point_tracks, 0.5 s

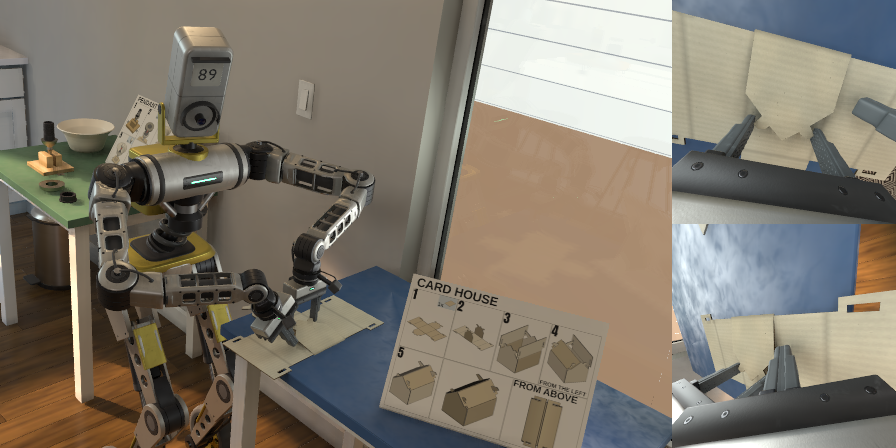R -107 281 1711, 37 68 63, -53 71 -46, 0. L -88 248 1803, -11 91 40, -68 22 -70, 78. Base. Camera 1747, 11 -91 -39
0: (269.4, 309.3, 1.635)
1: (292.9, 336.1, 1.716)
2: (288.3, 342.6, 1.707)
10: (304.7, 279.0, 1.756)
11: (286.3, 326.8, 1.769)
12: (313.8, 314.5, 1.838)
base: (0.000, 0.000, 0.000)

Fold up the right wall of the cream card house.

0: (264.6, 312.3, 1.620)
1: (288.4, 339.1, 1.701)
2: (283.7, 345.7, 1.692)
10: (300.0, 281.3, 1.743)
11: (284.4, 328.5, 1.762)
12: (307.0, 318.2, 1.819)
